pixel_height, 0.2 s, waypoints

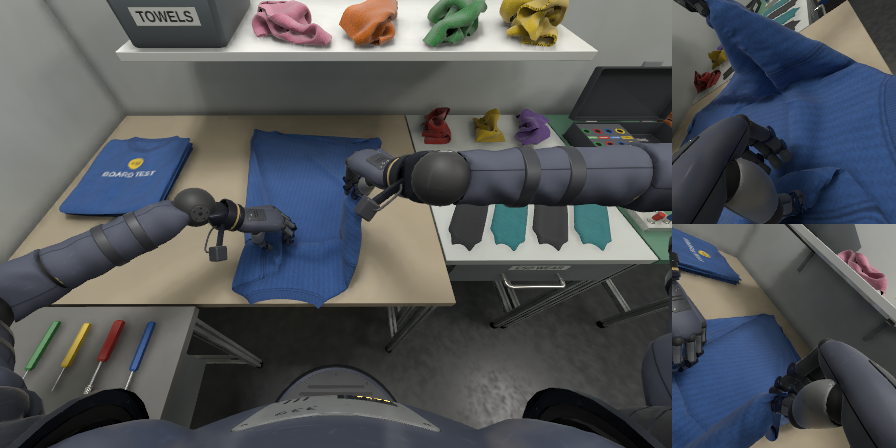R 36 399 368, -17 96 24, -54 -29 79, 0, tips 14 42 125, 23 54 127, 3 50 125, -13 47 122, -28 49 109. L -145 561 340, 9 100 4, -93 10 -36, 33, tips 15 -23 124, 21 -71 125, 4 -71 125, -13 -69 122, -28 -71 109. Base. Head 0 54. Camera 596, 0 81 58, 100 0 0

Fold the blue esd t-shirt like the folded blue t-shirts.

R353190198500502500500t505536480i496477489m502490494r500500500l500501500 L278243036500500500498t500499500i501499500m500500500r500498500l500498500 B499500500
